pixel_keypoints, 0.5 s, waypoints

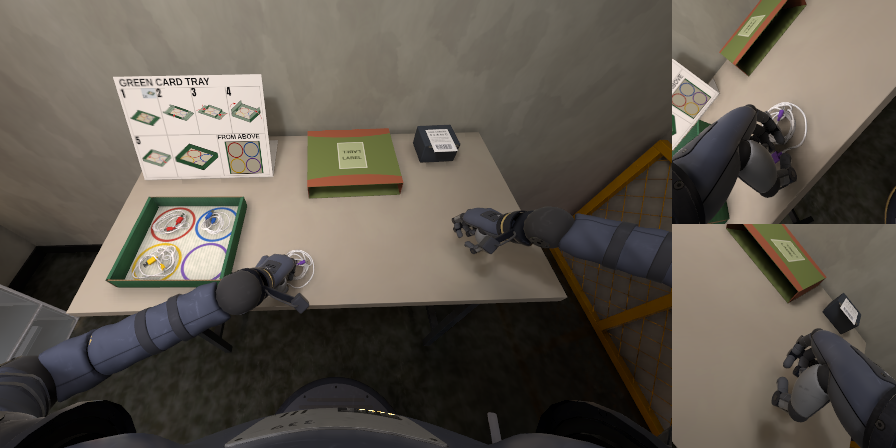R 320 45 697, 0 58 81, -37 -76 54, 6, tips 17 32 106, 18 62 108, 7 43 74, -10 40 66, -21 39 59. L -119 151 683, 1 58 81, -28 78 -56, 6, tips 18 -32 107, 18 -62 108, 6 -43 74, -10 -41 66, -22 -39 59. Base. Head 0 54. Camera 1461, 0 -58 -81

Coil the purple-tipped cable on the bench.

R646481499629533497621517502t500500500i500500500m500500500r500500500l500500500 L444557509449596511453586504t500499500i500502499m500500500r500500499l500500500 B500500500
